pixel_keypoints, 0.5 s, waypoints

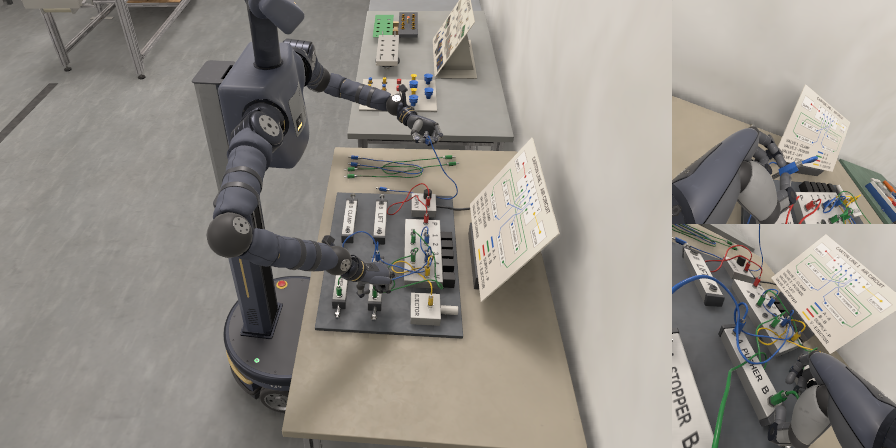R 110 185 1570, 10 73 68, 90 -36 24, 20, tips 17 23 107, 17 71 107, 6 44 76, -10 41 65, -22 39 60. L 302 -263 1871, -7 82 -56, -100 -3 8, 2, tips 18 -34 106, 19 -57 108, 7 -45 62, -10 -43 56, -22 -42 51. Base. Camera 1250, -4 -75 -66

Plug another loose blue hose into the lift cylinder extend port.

R536547492528599491549585494t498482516i499516516m500499498r500500501l500500500 L589341500589380500592380500t500493496i501507496m500500500r500500500l500500500 B500500500
